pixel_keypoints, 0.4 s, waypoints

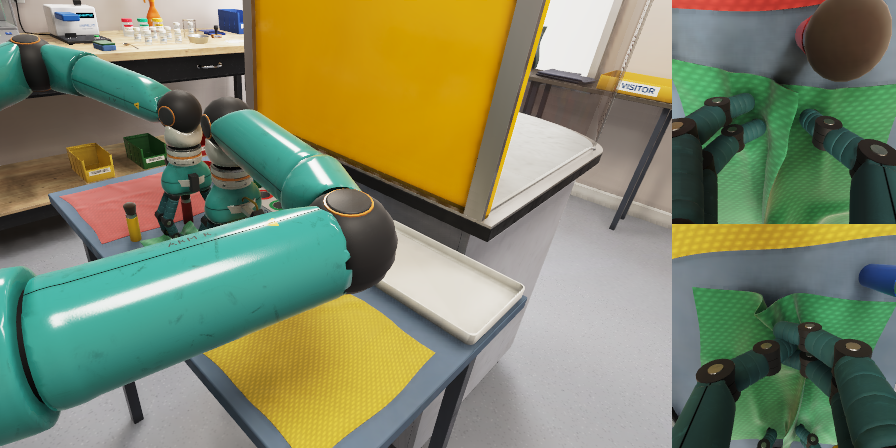R -163 63 706, -7 86 50, -74 29 -61, 0, tips 0 2 141, 12 0 143, -12 1 144. L -282 13 839, -8 87 49, 79 -25 56, 31, tips 0 22 146, 12 -32 147, -12 -23 147. Base. Camera 470, 7 -86 -50

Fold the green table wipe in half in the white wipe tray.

R397459501408551503395560499t500516489i500487493m500486492 L351424501367504498348513506t500492500i500502499m500507500
